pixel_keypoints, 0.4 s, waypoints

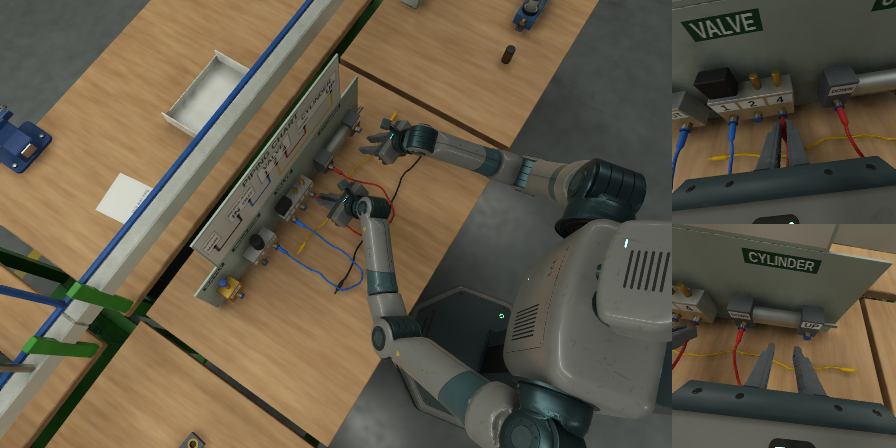R 99 -247 1490, -50 -9 86, 55 -80 23, 34. L -43 -76 1490, -55 -15 82, 55 -80 23, 11. Base. Camera 1467, -4 -30 -95

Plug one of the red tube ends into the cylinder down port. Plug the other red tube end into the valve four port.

R553378500526391500535371500 L504466501484455501481463502 B500500500
